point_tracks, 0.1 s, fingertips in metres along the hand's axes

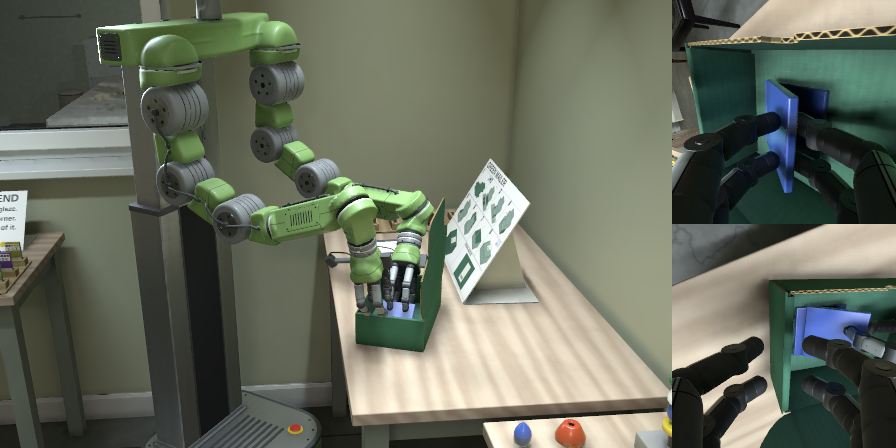R 91 174 1582, 22 81 54, 22 -58 78, 30, tips 18 -23 147, 18 23 147, -18 23 147, -18 -23 147. L 147 194 1703, -19 92 -35, 22 39 89, 6, tips 18 12 146, 18 -10 146, -18 -11 146, -18 12 146. Base. Camera 1599, -2 -94 -34
0: (365.6, 259.7, 1.518)
1: (374.4, 310.6, 1.563)
2: (378.4, 295.4, 1.602)
3 thumb: (0.018, -0.023, 0.147)
4 index: (0.018, 0.023, 0.147)
5 middle: (-0.018, 0.023, 0.147)
6 ring: (-0.018, -0.023, 0.147)
10: (405.5, 257.9, 1.745)
11: (398.5, 307.1, 1.714)
12: (396.9, 303.9, 1.691)
13 thumb: (0.018, 0.012, 0.146)
14 index: (0.018, -0.010, 0.146)
15 middle: (-0.018, -0.011, 0.146)
16 ring: (-0.018, 0.012, 0.146)
base: (0.000, 0.000, 0.000)

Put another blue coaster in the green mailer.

0: (365.5, 259.7, 1.518)
1: (374.3, 310.6, 1.563)
2: (378.4, 295.4, 1.602)
10: (404.4, 259.7, 1.734)
11: (398.7, 310.3, 1.722)
12: (396.3, 308.1, 1.691)
13 thumb: (0.018, 0.017, 0.145)
14 index: (0.018, -0.017, 0.146)
15 middle: (-0.018, -0.017, 0.146)
16 ring: (-0.018, 0.017, 0.145)
